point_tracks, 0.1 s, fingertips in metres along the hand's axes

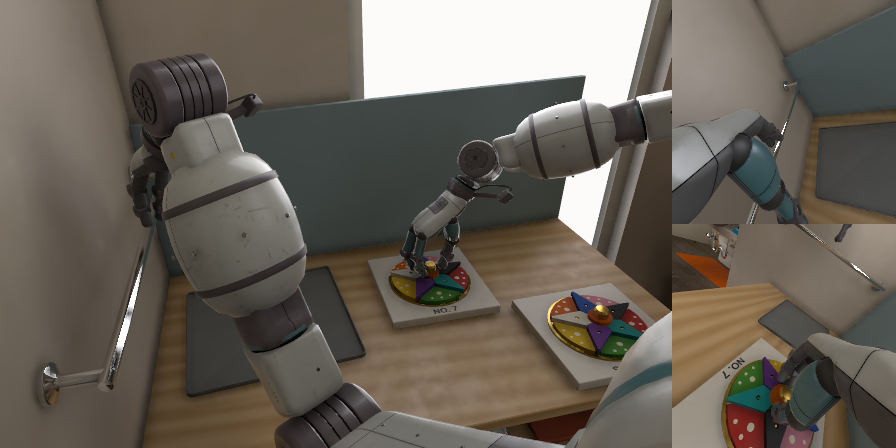R 217 92 1120, 4 87 49, -94 19 -27, 34, tips 22 31 153, 33 85 154, 9 85 154. L -235 4 743, 5 86 50, 74 30 -60, 119, tips 21 14 152, 30 -130 154, 6 -130 154. Base. Camera 723, -5 -86 -50
0: (433.6, 217.2, 1.061)
1: (440.9, 260.9, 1.127)
2: (419.6, 266.0, 1.113)
3 thumb: (0.022, 0.031, 0.153)
4 index: (0.033, 0.085, 0.154)
5 middle: (0.009, 0.085, 0.154)
10: (160.6, 150.7, 0.683)
11: (205.9, 240.2, 0.701)
12: (154.6, 212.1, 0.784)
13 thumb: (0.021, 0.014, 0.152)
14 index: (0.030, -0.130, 0.154)
15 middle: (0.006, -0.130, 0.154)
base: (0.000, 0.000, 0.000)

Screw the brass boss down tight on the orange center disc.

0: (432.9, 216.7, 1.063)
1: (437.6, 258.4, 1.136)
2: (421.9, 267.7, 1.107)
3 thumb: (0.021, 0.031, 0.153)
4 index: (0.033, 0.086, 0.154)
5 middle: (0.009, 0.086, 0.154)
10: (160.3, 150.9, 0.683)
11: (205.7, 240.3, 0.702)
12: (154.5, 212.2, 0.785)
13 thumb: (0.021, 0.013, 0.152)
